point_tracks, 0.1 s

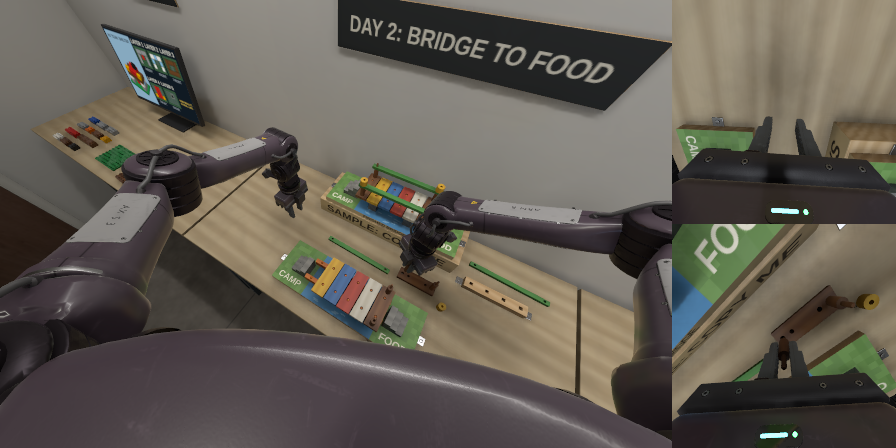R 233 137 721, 1 55 83, 38 77 -51, 14. L -146 -49 819, 0 55 83, 56 -69 46, 33. Base. Head 8 56. Camera 745, 0 -55 -83
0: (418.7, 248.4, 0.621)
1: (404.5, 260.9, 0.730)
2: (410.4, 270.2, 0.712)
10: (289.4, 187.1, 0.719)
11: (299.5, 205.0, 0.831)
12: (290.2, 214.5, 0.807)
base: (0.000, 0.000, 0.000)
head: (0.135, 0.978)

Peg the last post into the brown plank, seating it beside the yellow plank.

0: (416.0, 249.4, 0.629)
1: (403.4, 263.4, 0.734)
2: (406.8, 268.8, 0.723)
10: (289.4, 187.1, 0.719)
11: (299.5, 205.0, 0.831)
12: (290.3, 214.5, 0.806)
